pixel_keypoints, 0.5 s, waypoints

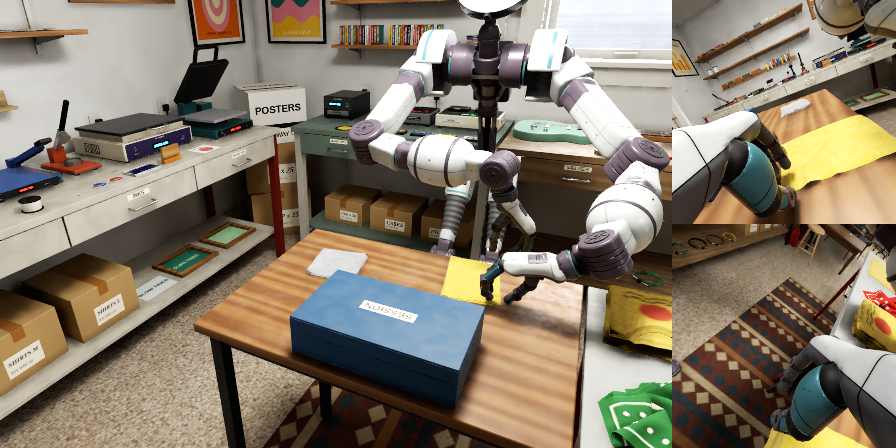R 475 74 1304, -28 80 54, 89 43 -17, 26, tips 22 35 154, 30 81 155, 6 81 155. L 398 169 1105, -25 73 64, 93 37 -5, 26, tips 21 -35 153, 30 -81 155, 6 -81 154. Base. Camera 1456, -2 -91 -42

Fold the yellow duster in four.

R691476494661522494679534493t500500500i500501500m500500499 L697538481682596482661584483t500500500i500500500m500500500 B501500500
